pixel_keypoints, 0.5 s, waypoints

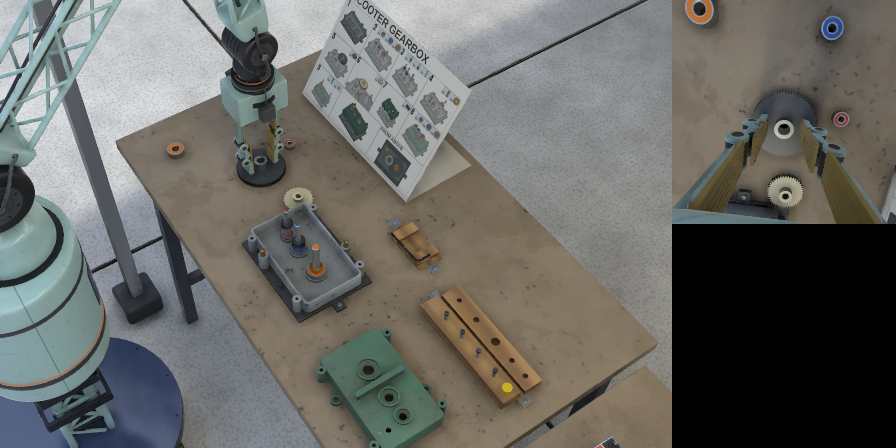R -172 -153 2002, -1 60 80, 83 -44 34, 50. Camera 1547, 0 -60 -80

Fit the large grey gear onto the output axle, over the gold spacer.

R420346502418404505430396498
